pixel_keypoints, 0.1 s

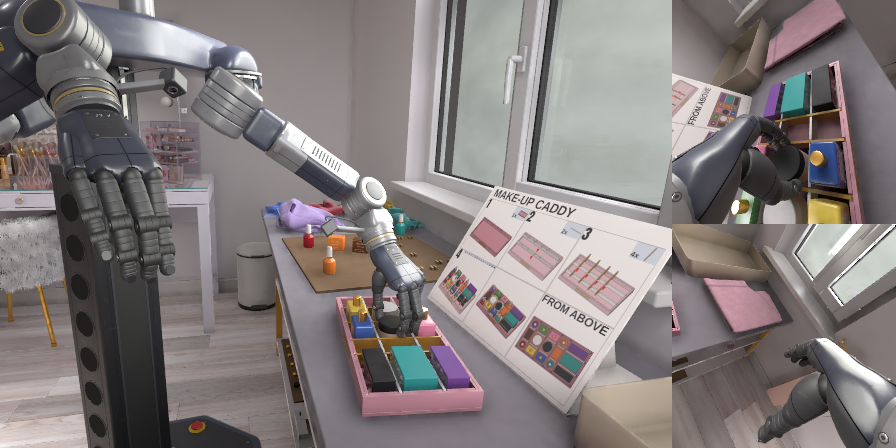R -199 25 429, -2 97 24, 68 19 -70, 96, tips 15 -12 123, 21 106 124, 4 106 125, -13 107 122, -28 104 102. L 103 178 778, -3 97 24, -59 -21 78, 48, tips 15 -14 124, 24 -77 125, 6 -78 126, -10 -43 58, -22 -41 53. Base. Camera 1143, 2 -97 -24

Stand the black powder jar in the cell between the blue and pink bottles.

R291353500283518500325558500 L559551500540633505570657494t500505500i500491500m500493500r500502503l501502503 B500500500
